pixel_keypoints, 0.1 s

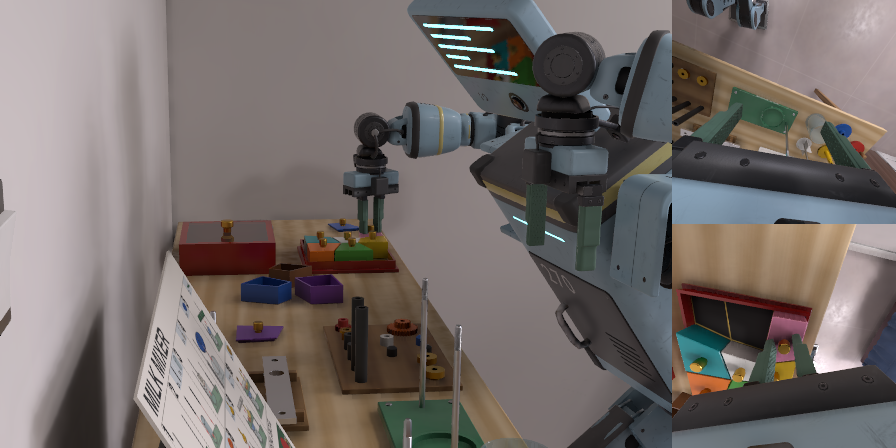R 73 7 2176, -1 98 21, 87 -10 49, 24. L 257 26 1171, -1 98 22, 27 21 -94, 110. Base. Camera 537, 1 -98 -22

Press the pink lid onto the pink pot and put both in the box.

R534421500523505499543501501 L726378500 B500500500
